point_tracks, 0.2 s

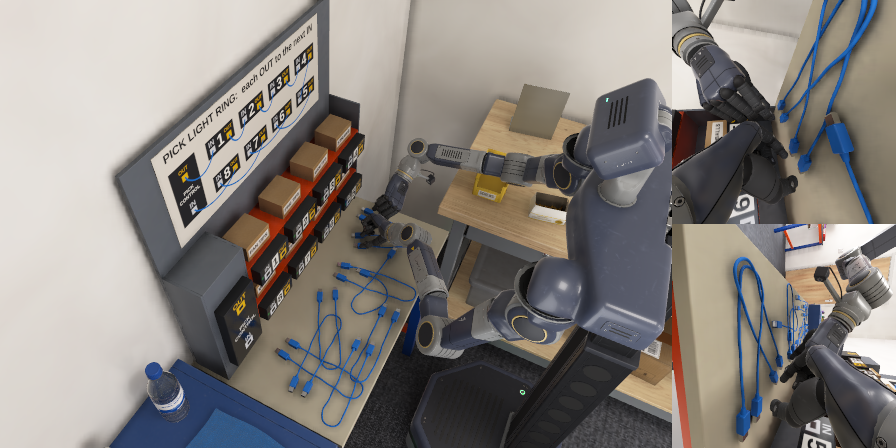R 130 -35 1653, -71 48 51, 4 75 -65, 15, tips 15 26 125, 15 68 126, 7 43 74, -10 40 66, -21 39 60. L 86 47 1600, -71 42 56, -6 76 -65, 16, tips 15 -25 124, 15 -68 125, 6 -44 74, -10 -40 66, -21 -39 60. Base. Camera 1280, 1 -65 -76
0: (405.0, 192.7, 1.592)
1: (375.1, 207.9, 1.664)
2: (376.2, 216.1, 1.641)
3: (0.015, 0.026, 0.125)
4: (0.015, 0.068, 0.126)
5: (0.007, 0.043, 0.074)
6: (-0.010, 0.040, 0.066)
7: (-0.021, 0.039, 0.060)
10: (392.8, 221.5, 1.533)
11: (362.6, 242.6, 1.588)
12: (362.9, 233.7, 1.612)
13: (0.015, -0.025, 0.124)
14: (0.015, -0.068, 0.125)
15: (0.006, -0.044, 0.074)
16: (-0.010, -0.040, 0.066)
17: (-0.021, -0.039, 0.060)
base: (0.000, 0.000, 0.000)

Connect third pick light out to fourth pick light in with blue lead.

0: (405.0, 192.7, 1.591)
1: (375.1, 207.9, 1.664)
2: (376.1, 216.1, 1.641)
4: (0.015, 0.069, 0.126)
7: (-0.021, 0.040, 0.059)
10: (392.9, 223.1, 1.538)
11: (362.9, 243.5, 1.595)
12: (363.0, 236.1, 1.615)
13: (0.015, -0.031, 0.124)
14: (0.016, -0.064, 0.125)
15: (0.006, -0.044, 0.073)
16: (-0.010, -0.040, 0.065)
17: (-0.021, -0.039, 0.059)
